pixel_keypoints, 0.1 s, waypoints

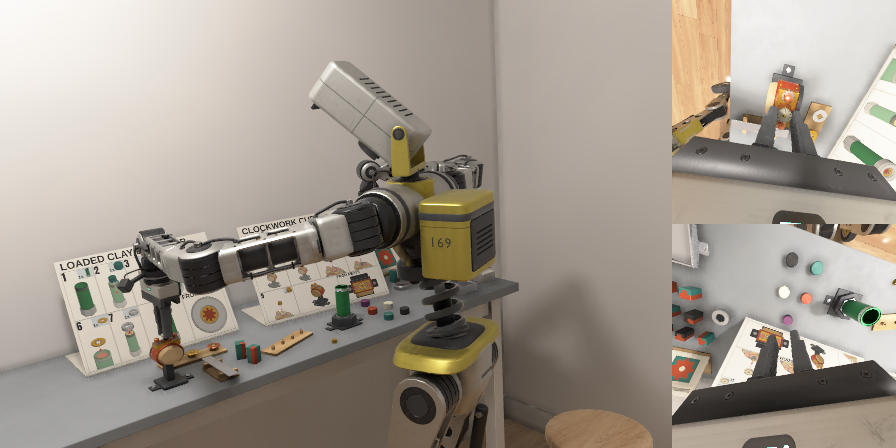R 108 53 1954, 7 98 19, -42 21 -88, 19. L -391 245 1543, 8 98 20, -60 -11 79, 20. Base. Camera 645, -8 -98 -20

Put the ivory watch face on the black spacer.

L323586500327659495331662505
